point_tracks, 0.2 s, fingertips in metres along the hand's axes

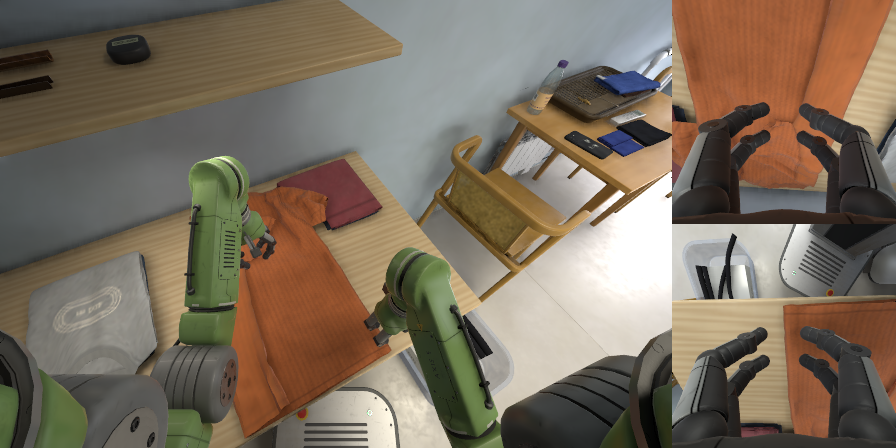R 122 226 624, 0 58 82, -89 37 -26, 36, tips 18 -26 147, 18 26 147, -18 26 147, -18 -26 146. L -202 74 687, -2 58 81, -84 43 -33, 32, tips 18 24 147, 18 -24 146, -18 -24 146, -18 24 146. Base. Head 0 54. Camera 749, 0 -58 -81
0: (400.3, 306.9, 0.526)
1: (400.6, 319.3, 0.632)
2: (379.4, 331.1, 0.617)
3 thumb: (0.018, -0.026, 0.147)
4 index: (0.018, 0.026, 0.147)
5 middle: (-0.018, 0.026, 0.147)
6 ring: (-0.018, -0.026, 0.146)
10: (239.1, 225.0, 0.589)
11: (241.8, 258.5, 0.679)
12: (261.9, 248.4, 0.696)
13 thumb: (0.018, 0.024, 0.147)
14 index: (0.018, -0.024, 0.146)
15 middle: (-0.018, -0.024, 0.146)
16 ring: (-0.018, 0.024, 0.146)
base: (0.000, 0.000, 0.000)
head: (-0.001, 0.950)

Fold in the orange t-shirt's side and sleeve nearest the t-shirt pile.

0: (400.4, 306.9, 0.526)
1: (400.6, 319.3, 0.632)
2: (379.5, 331.1, 0.617)
5 middle: (-0.018, 0.025, 0.147)
10: (236.0, 220.1, 0.600)
11: (238.1, 252.2, 0.691)
12: (259.1, 245.0, 0.705)
